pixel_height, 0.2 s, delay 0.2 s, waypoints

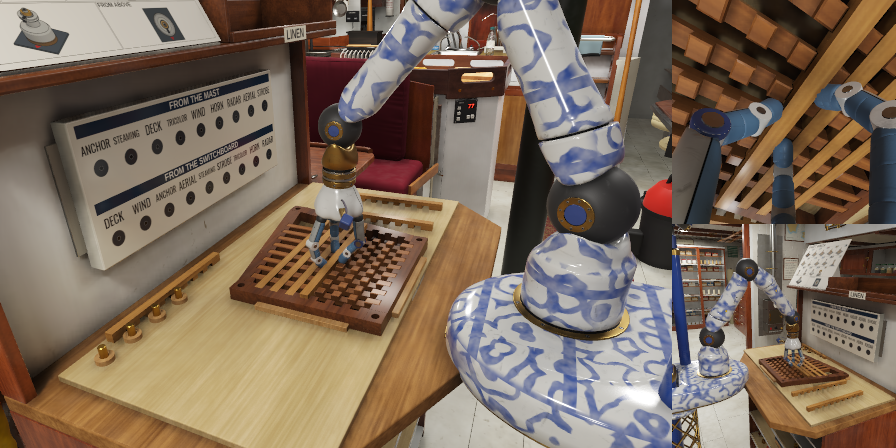R -7 441 784, -4 100 1, -92 -4 38, 36, tips 0 -10 146, 29 17 146, -30 16 146. Base. Camera 487, -1 43 90, 100 2 0

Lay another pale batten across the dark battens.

R336255046500500500507t500491500i503502500m496502500 B500500500
